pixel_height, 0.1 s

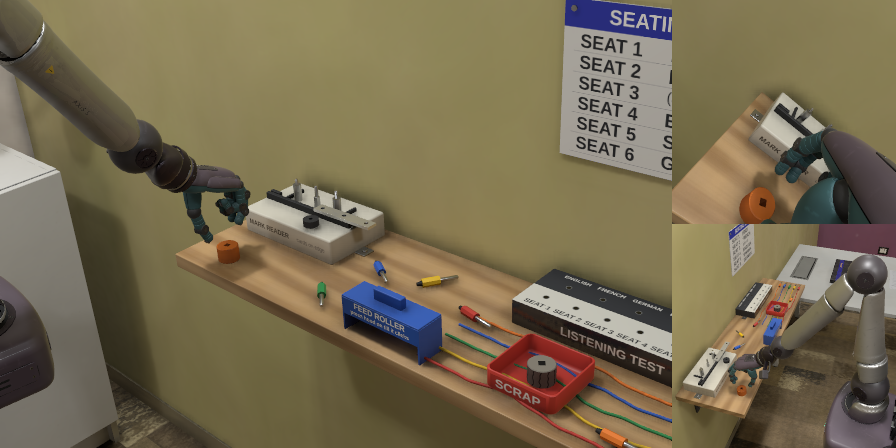R -234 636 1282, 9 99 10, 67 -14 73, 45, tips 15 17 125, 24 77 125, 6 77 125, -10 40 66, -21 39 60. Base. Camera 701, -3 45 89, 100 8 0

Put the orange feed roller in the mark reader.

R224231051491497508500t500500500i500500500m500500500r500500500l500500500 B500500500
